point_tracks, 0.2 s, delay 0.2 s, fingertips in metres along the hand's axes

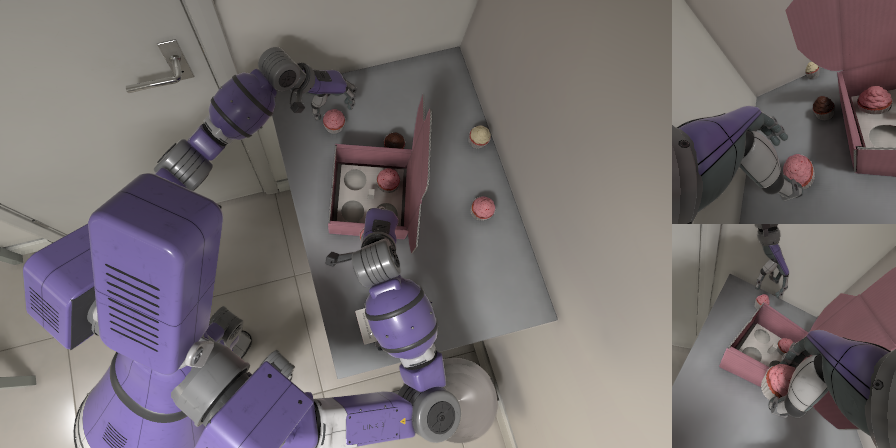R 81 28 1132, 3 30 95, 19 -94 29, 44, tips 15 17 124, 23 75 125, 7 76 125, -10 42 59. L -6 -281 1274, 6 37 93, -90 41 -11, 67, tips 15 -6 125, 24 -88 126, 6 -88 125, -10 -40 66. Base. Camera 1250, 0 -25 -97
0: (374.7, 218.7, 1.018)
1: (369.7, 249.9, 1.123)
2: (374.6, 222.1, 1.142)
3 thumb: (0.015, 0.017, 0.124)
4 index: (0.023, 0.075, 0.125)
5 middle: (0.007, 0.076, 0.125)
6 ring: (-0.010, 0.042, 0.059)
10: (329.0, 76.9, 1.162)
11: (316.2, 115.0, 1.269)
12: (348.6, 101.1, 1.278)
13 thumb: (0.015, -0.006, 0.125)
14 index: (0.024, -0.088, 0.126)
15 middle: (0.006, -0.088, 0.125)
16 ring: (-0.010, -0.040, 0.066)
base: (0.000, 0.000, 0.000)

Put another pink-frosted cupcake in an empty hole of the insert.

0: (361.4, 177.6, 1.039)
1: (358.5, 200.5, 1.154)
2: (370.4, 182.3, 1.158)
3 thumb: (0.015, 0.021, 0.123)
4 index: (0.023, 0.073, 0.125)
5 middle: (0.007, 0.074, 0.124)
10: (328.8, 76.8, 1.162)
11: (316.1, 115.0, 1.269)
12: (348.5, 101.0, 1.278)
13 thumb: (0.015, -0.005, 0.125)
14 index: (0.024, -0.088, 0.125)
